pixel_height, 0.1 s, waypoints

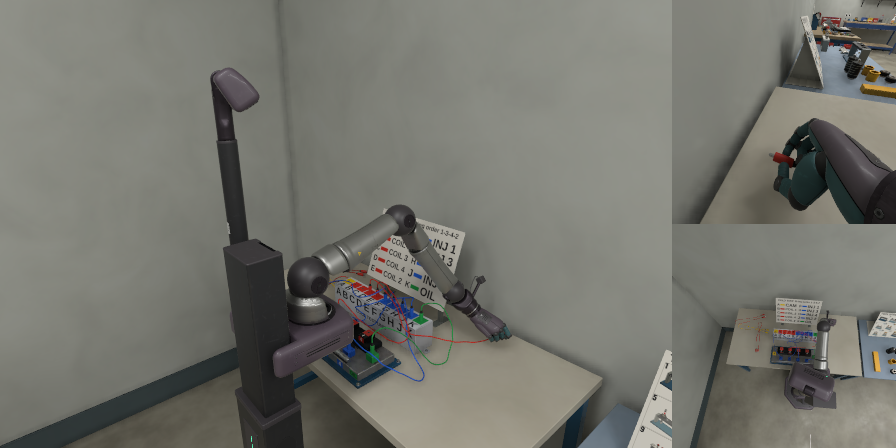R 539 864 1246, 46 84 29, 53 0 -85, 2, tips 17 35 105, 18 58 108, 6 45 62, -10 43 56, -22 41 51. Base. Camera 903, -1 32 95, 100 4 0

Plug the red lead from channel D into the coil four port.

R500333045500500500498t501507497i502491495m500500500r500499500l501499501 B501501500
